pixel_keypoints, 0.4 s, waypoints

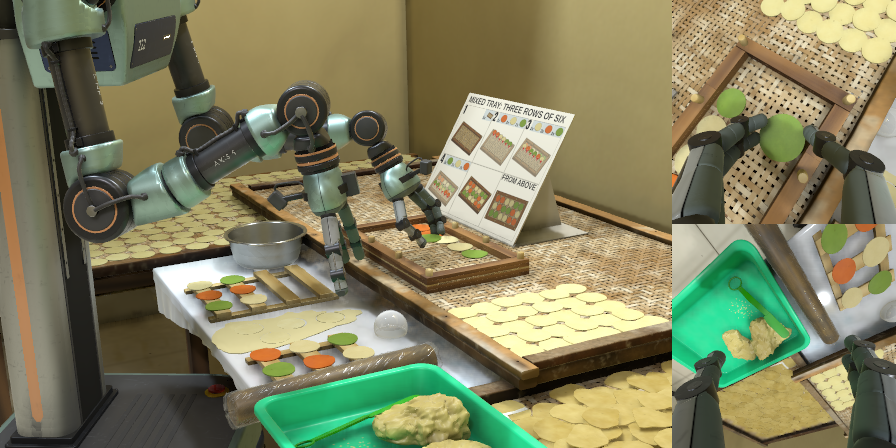R 14 62 1352, 25 94 24, 11 -27 96, 126, tips 0 -75 146, 12 74 147, -12 74 147. L 178 20 1838, 49 87 2, -57 35 -74, 42, tips 0 30 145, 12 -26 146, -12 -34 147. Base. Camera 653, -5 -96 -27

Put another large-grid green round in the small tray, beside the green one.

R489444500503589500514540500m500500500 L605440500630527503642514497t500494499m500507499 B500500500
